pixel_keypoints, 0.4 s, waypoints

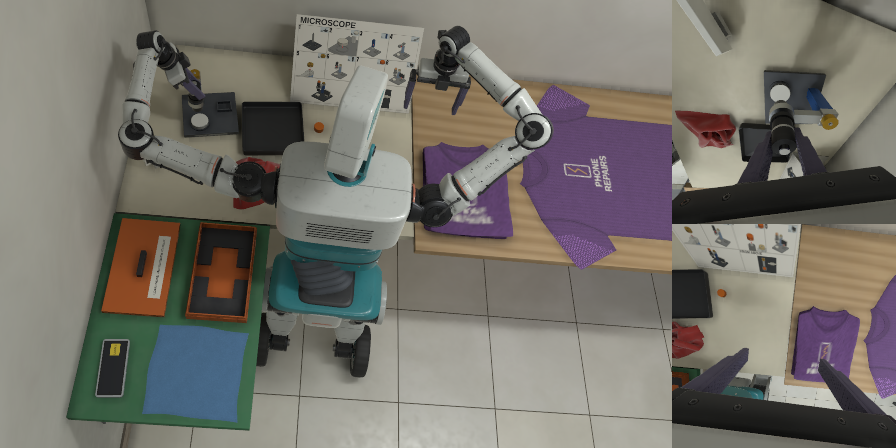R 270 -336 1838, -10 47 88, 99 12 5, 128. L -429 -418 2001, 31 31 90, -35 -84 41, 37. Base. Camera 1789, 10 -47 -88

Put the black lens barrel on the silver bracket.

R603282500 L342270503360292502365309504 B500500500
